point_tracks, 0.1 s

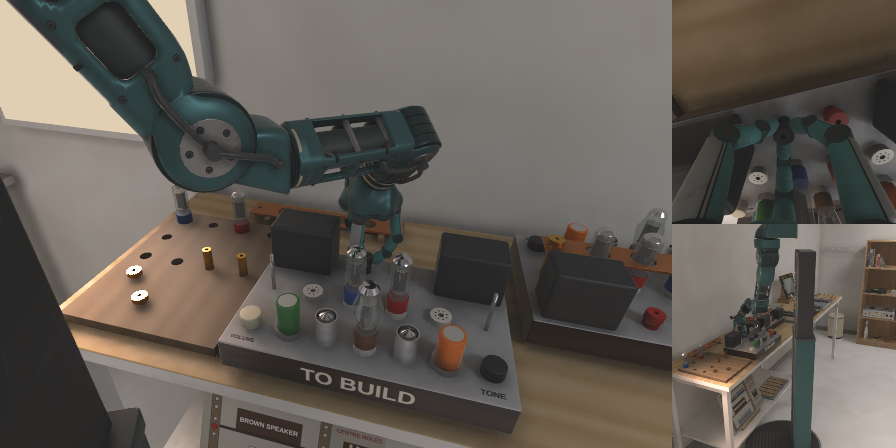R 52 55 688, -2 85 52, 52 46 -72, 17, tips 0 -16 151, 13 8 152, -16 9 152. Base. Camera 497, 2 -85 -52
0: (370.4, 192.4, 0.625)
1: (359.6, 249.7, 0.701)
2: (372.0, 260.7, 0.675)
3: (0.000, -0.016, 0.151)
4: (0.013, 0.008, 0.152)
5: (-0.016, 0.009, 0.152)
base: (0.000, 0.000, 0.000)

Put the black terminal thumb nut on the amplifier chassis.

0: (370.2, 194.3, 0.627)
1: (362.0, 253.4, 0.697)
2: (369.3, 260.0, 0.682)
3: (0.000, -0.001, 0.144)
4: (-0.007, -0.001, 0.141)
5: (0.005, -0.003, 0.139)
